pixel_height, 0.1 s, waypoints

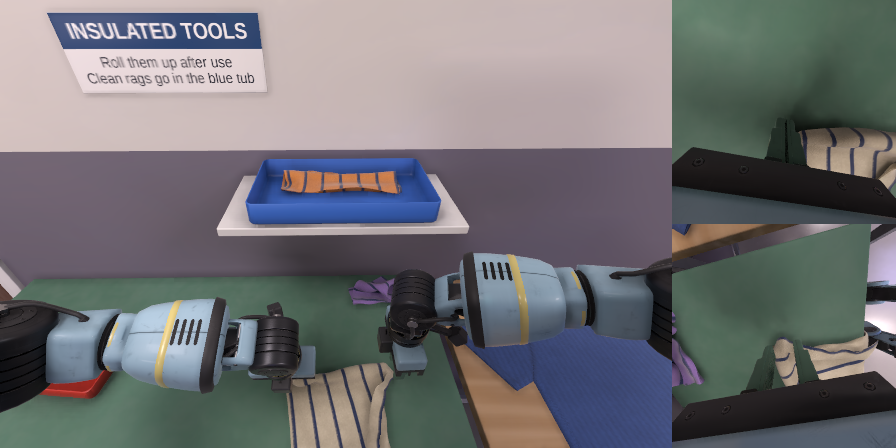R 121 572 320, 0 100 6, 4 6 -100, 26. L -95 602 319, -3 95 31, 100 2 2, 1. Base. Head 0 36. Camera 634, 0 58 81, 100 0 0

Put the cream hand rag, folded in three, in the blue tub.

R396361066493500500500 L288372033500500500499 B500500500 E500498
